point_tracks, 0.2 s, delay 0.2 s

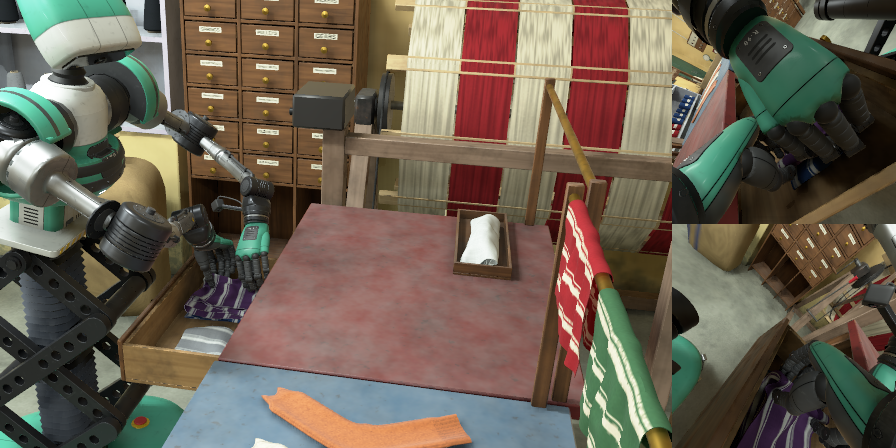R -289 130 1718, 11 92 37, 15 -38 91, 17, tips 15 31 125, 21 63 125, 4 63 125, -13 63 122, -27 65 109. L -192 137 1699, 16 92 35, 21 -38 90, 17, tips 15 -31 125, 21 -63 125, 4 -63 125, -13 -63 121, -28 -65 109. Base. Camera 1513, 3 -92 -39
0: (204.0, 231.2, 1.674)
1: (210.5, 281.4, 1.701)
2: (215.2, 274.4, 1.734)
3: (0.015, 0.031, 0.125)
4: (0.021, 0.063, 0.125)
5: (0.004, 0.063, 0.125)
6: (-0.013, 0.063, 0.122)
7: (-0.027, 0.065, 0.109)
10: (242.3, 234.6, 1.657)
11: (255.5, 278.1, 1.716)
12: (250.4, 285.3, 1.682)
13: (0.015, -0.031, 0.125)
14: (0.021, -0.063, 0.125)
15: (0.004, -0.063, 0.125)
16: (-0.013, -0.063, 0.121)
17: (-0.028, -0.065, 0.109)
base: (0.000, 0.000, 0.000)

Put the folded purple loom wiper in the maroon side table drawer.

0: (204.1, 227.9, 1.672)
1: (209.9, 279.4, 1.694)
2: (216.1, 270.3, 1.738)
3: (0.015, 0.026, 0.125)
4: (0.021, 0.068, 0.125)
5: (0.004, 0.068, 0.125)
6: (-0.013, 0.068, 0.122)
7: (-0.027, 0.071, 0.109)
10: (242.2, 231.5, 1.655)
11: (256.1, 274.1, 1.719)
12: (249.5, 283.4, 1.675)
13: (0.015, -0.026, 0.125)
14: (0.021, -0.068, 0.125)
15: (0.004, -0.068, 0.125)
16: (-0.013, -0.068, 0.121)
17: (-0.028, -0.071, 0.109)
